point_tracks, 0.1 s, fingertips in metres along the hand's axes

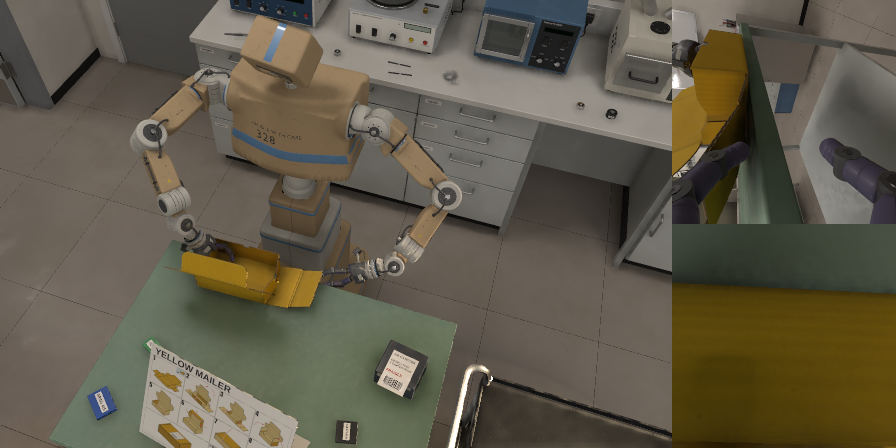R -352 146 1935, 45 63 63, 27 -77 58, 76, tips 0 -47 146, 0 46 146. L -41 182 1954, -96 24 18, 27 45 85, 57, tips 0 37 146, 0 -36 146. Base. Camera 2506, 1 -61 -79
0: (202.7, 245.8, 1.859)
1: (219.1, 281.1, 1.907)
2: (230.3, 256.7, 1.963)
3 thumb: (0.000, -0.047, 0.146)
4 index: (0.000, 0.046, 0.146)
10: (358.2, 271.2, 1.933)
11: (325.8, 283.9, 1.987)
12: (319.0, 275.0, 1.922)
13 thumb: (0.000, 0.037, 0.146)
14 index: (0.000, -0.036, 0.146)
base: (0.000, 0.000, 0.000)

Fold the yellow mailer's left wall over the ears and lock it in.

0: (203.5, 247.3, 1.868)
1: (219.2, 283.1, 1.914)
2: (231.0, 257.8, 1.973)
3 thumb: (0.000, -0.050, 0.147)
4 index: (0.000, 0.046, 0.148)
10: (355.1, 266.1, 1.896)
11: (324.6, 279.7, 1.961)
12: (315.0, 270.2, 1.898)
13 thumb: (0.000, 0.038, 0.146)
14 index: (0.000, -0.038, 0.146)
